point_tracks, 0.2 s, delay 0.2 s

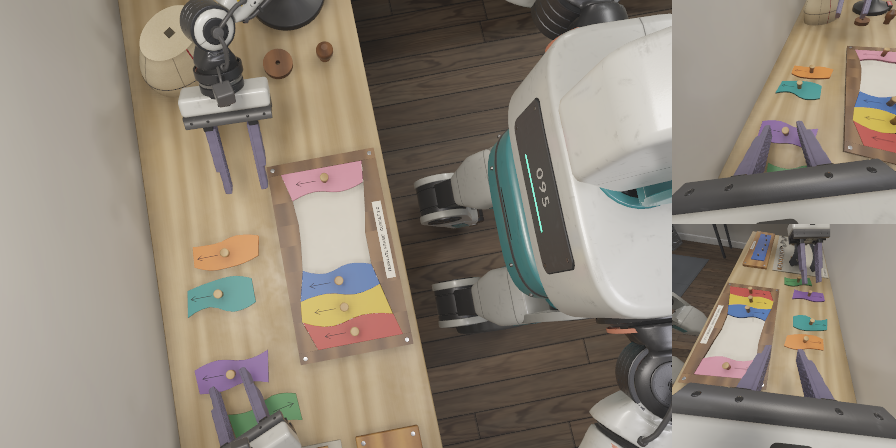R -147 -69 940, 10 77 62, -99 14 -2, 46. L -172 267 948, -37 -47 80, 84 -54 8, 46. Base. Camera 1039, -1 -15 -99
0: (228.6, 115.1, 0.865)
1: (264.8, 177.9, 0.940)
2: (224.4, 183.7, 0.939)
10: (248.8, 441.7, 0.852)
11: (247.4, 374.2, 0.951)
12: (212.9, 396.8, 0.945)
base: (0.000, 0.000, 0.000)

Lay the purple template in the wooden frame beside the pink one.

0: (224.4, 115.3, 0.863)
1: (259.2, 179.2, 0.938)
2: (218.5, 183.4, 0.938)
